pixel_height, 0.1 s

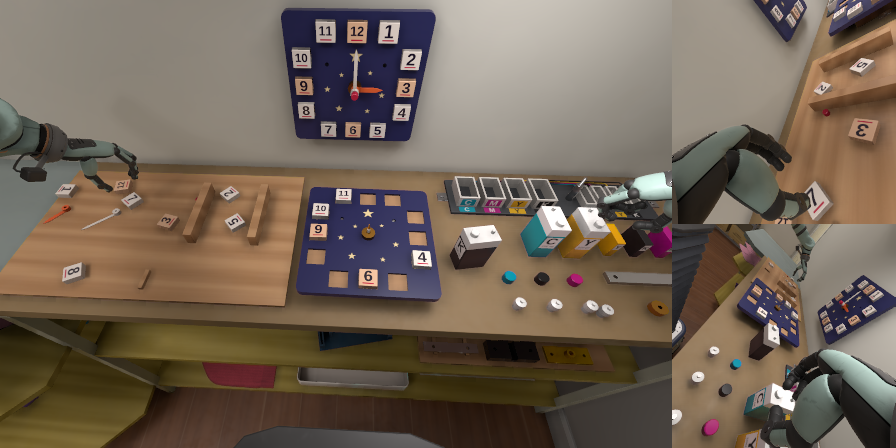R 431 388 296, 0 100 0, -89 0 45, 13, tips 14 22 91, 15 57 91, 5 37 62. L -444 457 467, 1 100 0, -66 0 -75, 38, tips 13 -14 104, 18 -64 105, 4 -65 105. Base. Head 3 44. Camera 541, -1 79 61, 100 1 0

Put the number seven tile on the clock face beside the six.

R619223154500500500501t500500500i500500500m500500500 L123186061501496500501i500500500 B500500500 E500500
